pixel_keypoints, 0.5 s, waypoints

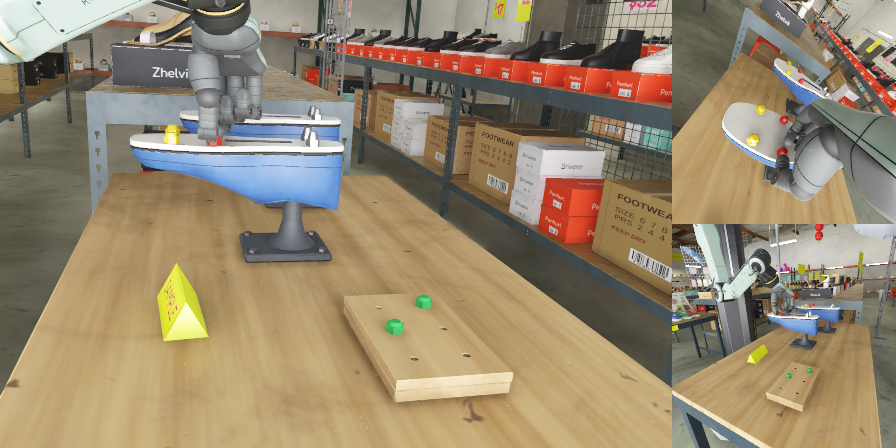R -151 -104 786, -7 96 29, 7 -28 96, 8, tips 22 37 128, 24 76 130, 8 52 89, -13 49 79. Base. Camera 297, 6 -96 -29

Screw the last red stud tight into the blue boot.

R383241503380388507384384499t500505500i501496500m500500500r500500499
